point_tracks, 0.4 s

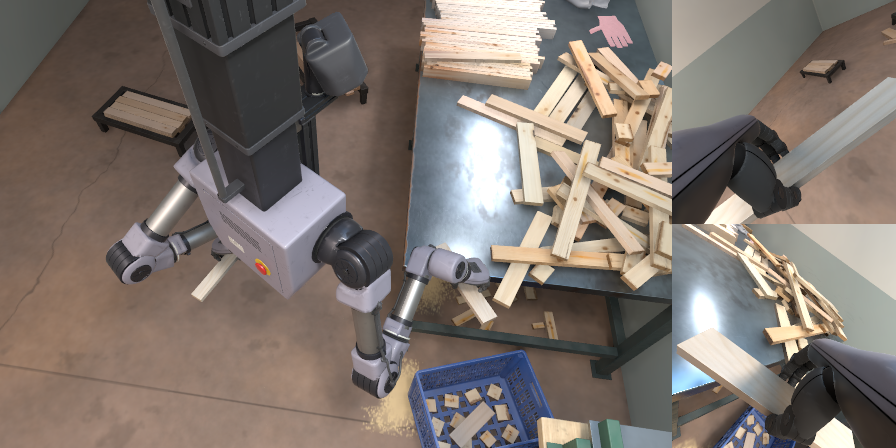R 366 163 1371, 2 56 83, 90 -36 23, 40, tips 15 17 124, 23 73 125, 5 73 125, -13 73 121, -32 66 110. L -339 97 1591, 2 57 82, 84 44 -32, 34, tips 15 -22 124, 23 -71 126, 5 -71 125, -13 -71 121, -32 -66 109. Base. Camera 2119, -2 -57 -82
0: (472.5, 259.2, 1.272)
1: (454.4, 284.3, 1.365)
2: (472.2, 276.1, 1.378)
3: (0.015, 0.017, 0.124)
4: (0.023, 0.073, 0.125)
5: (0.005, 0.073, 0.125)
6: (-0.013, 0.073, 0.121)
7: (-0.032, 0.066, 0.110)
10: (225.0, 232.5, 1.492)
11: (238.9, 256.3, 1.582)
12: (226.2, 248.7, 1.600)
13: (0.015, -0.022, 0.124)
14: (0.023, -0.071, 0.126)
15: (0.005, -0.071, 0.125)
16: (-0.013, -0.071, 0.121)
17: (-0.032, -0.066, 0.109)
base: (0.000, 0.000, 0.000)

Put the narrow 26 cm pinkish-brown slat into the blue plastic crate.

0: (462.2, 289.7, 1.267)
1: (445.8, 309.9, 1.365)
2: (461.4, 307.7, 1.368)
3: (0.017, 0.048, 0.116)
4: (0.022, 0.056, 0.121)
5: (0.005, 0.064, 0.123)
6: (-0.013, 0.070, 0.121)
7: (-0.032, 0.067, 0.110)
10: (224.9, 232.4, 1.492)
11: (237.0, 255.1, 1.584)
12: (227.9, 249.7, 1.597)
13: (0.018, -0.046, 0.117)
14: (0.023, -0.058, 0.122)
15: (0.005, -0.062, 0.122)
16: (-0.015, -0.069, 0.122)
